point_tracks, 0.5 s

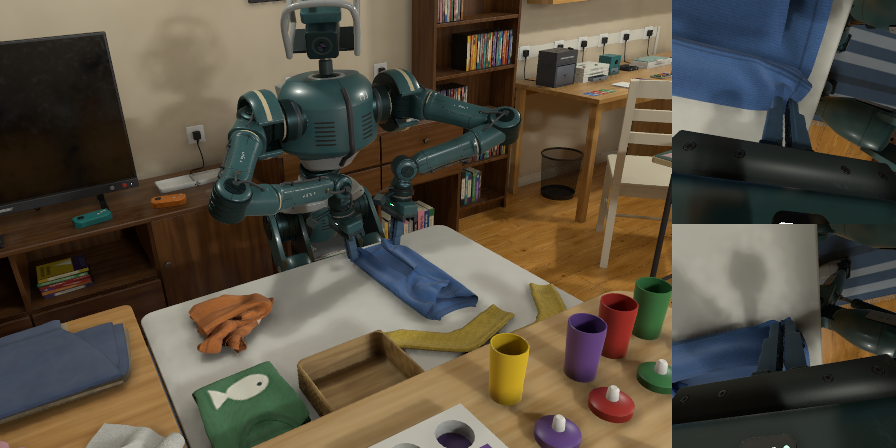R 43 80 1520, 20 85 49, -48 -35 80, 5. L 166 44 1580, -8 93 35, -47 -34 81, 5. Base. Camera 1496, -6 -90 -42
0: (342.5, 214.7, 1.461)
1: (353.4, 254.5, 1.510)
2: (348.7, 250.9, 1.530)
10: (399.1, 198.2, 1.539)
11: (391.5, 237.1, 1.591)
12: (396.4, 240.3, 1.570)
base: (0.000, 0.000, 0.000)

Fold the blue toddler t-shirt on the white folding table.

0: (343.3, 215.1, 1.457)
1: (354.2, 255.2, 1.505)
2: (349.2, 251.3, 1.527)
10: (399.9, 198.7, 1.534)
11: (392.3, 237.5, 1.587)
12: (397.6, 240.9, 1.565)
